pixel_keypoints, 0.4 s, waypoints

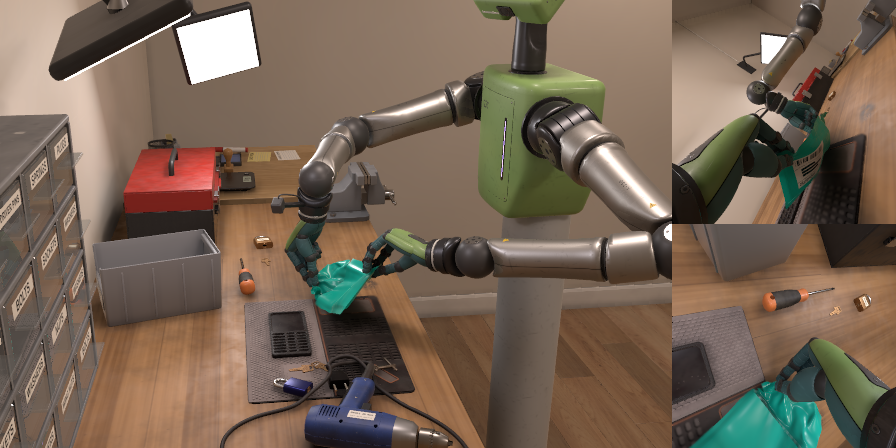R -51 119 1649, 33 95 1, -62 21 76, 0, tips 14 40 125, 17 51 126, 6 45 62, -10 43 56, -22 42 51. L 76 88 1507, -68 58 45, 44 81 -38, 0, tips 15 -42 125, 23 -53 127, 5 -54 127, -13 -47 122, -28 -49 110. Camera 706, 0 -94 -34

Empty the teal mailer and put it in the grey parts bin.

R461502519479580510474583511t505530487i506473487m500500500r500500500l500500500 L570494501527553501524541503t504466482i495524489m500511494r500500500l500499500
